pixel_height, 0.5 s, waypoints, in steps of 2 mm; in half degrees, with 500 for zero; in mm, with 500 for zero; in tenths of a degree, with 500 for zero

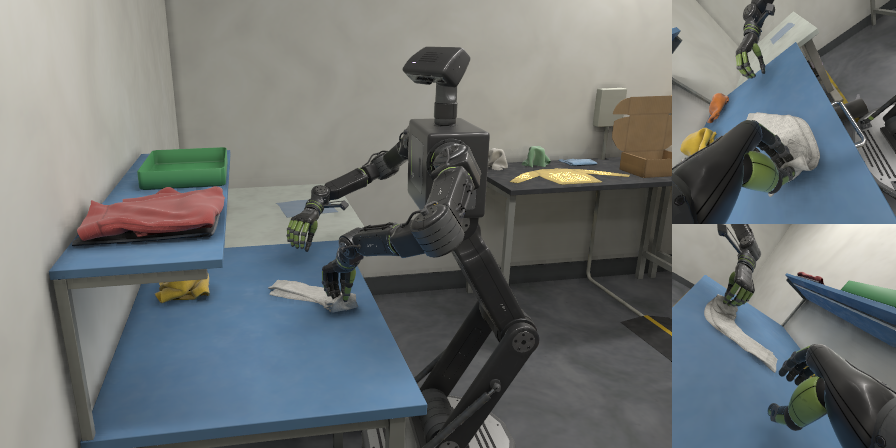R -116 682 1827, -18 87 -45, -30 -49 -82, 42, tips 15 18 125, 21 75 125, 4 76 125, -13 76 122, -28 78 110. L 12 701 1485, -1 100 2, 38 2 -92, 2, tips 15 -37 124, 21 -55 126, 4 -54 125, -13 -48 122, -27 -50 110. Base. Camera 1574, 0 31 95, 100 1 0

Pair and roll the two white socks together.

R303245446500500500499t500500500i500500500m500500500r500500500l500500500 L344300429533500513498t500499499i500501499m500501499r500500500l500500500
